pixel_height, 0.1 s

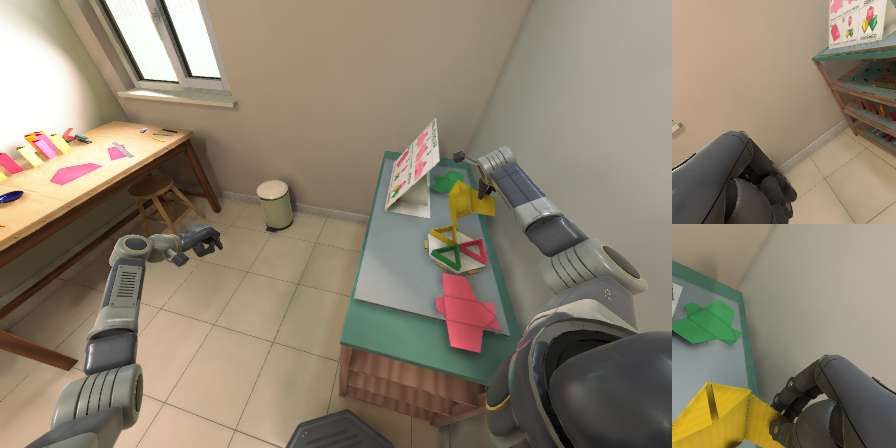R 495 472 624, 14 98 14, 72 -19 67, 0, tips 15 40 124, 24 52 125, 6 51 125, -10 43 56, -22 42 51. L -386 584 489, 21 94 27, -35 33 -88, 0, tips 21 -44 80, 17 -48 124, 6 -43 75, -10 -40 66, -22 -39 59. Base. Camera 675, 0 70 72, 100 0 0

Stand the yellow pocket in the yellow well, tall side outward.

R481194204500500500501t501515495i498493497m499492495r500500500l501499501 L218246092500500500500t500500500i500500500m500500500r500500500l500500500 B500500500
